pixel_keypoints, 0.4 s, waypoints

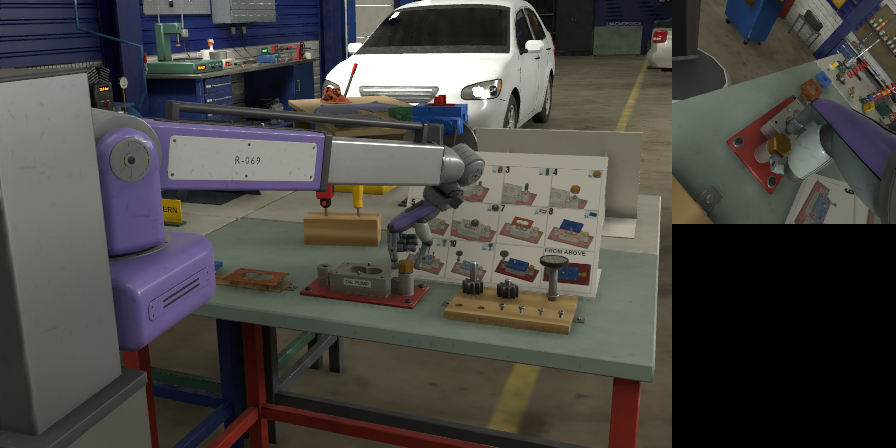R 146 80 1531, 3 96 27, -99 0 12, 12, tips 15 27 122, 15 72 123, 6 36 87, -8 32 78, -18 32 70. Base. Camera 563, -3 -96 -27

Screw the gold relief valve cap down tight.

R569473500574560495565556504t500504500i500498500m500500500r500500500l500500500 B500500500
